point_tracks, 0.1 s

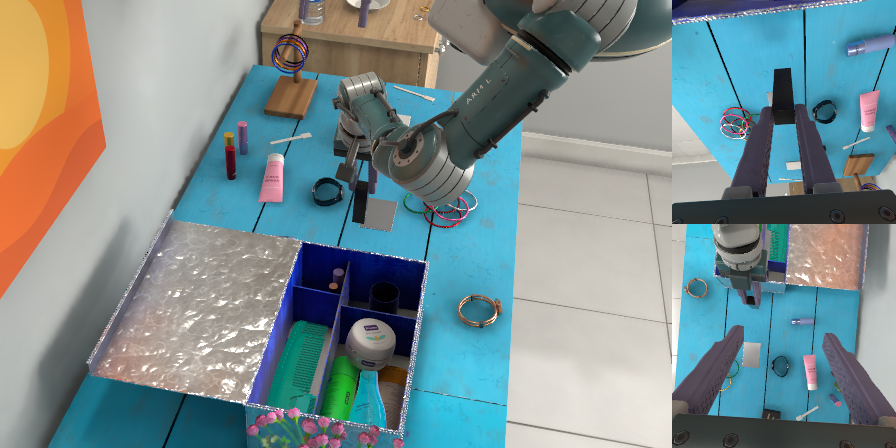R -4 -316 1283, -13 95 29, -98 -17 12, 80. L 43 -64 1372, 3 49 87, -98 -17 13, 21. Camera 1041, 4 -76 -65
0: (342.4, -68.7, 1.248)
1: (364.7, 18.8, 1.277)
2: (300.1, 9.8, 1.289)
10: (361.3, 140.7, 1.268)
11: (349.4, 181.5, 1.375)
12: (374.0, 185.6, 1.369)

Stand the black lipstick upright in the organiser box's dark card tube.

0: (342.4, -68.7, 1.248)
1: (364.7, 18.8, 1.277)
2: (300.1, 9.8, 1.288)
10: (370.1, 151.5, 1.224)
11: (359.2, 192.5, 1.332)
12: (382.8, 196.8, 1.326)
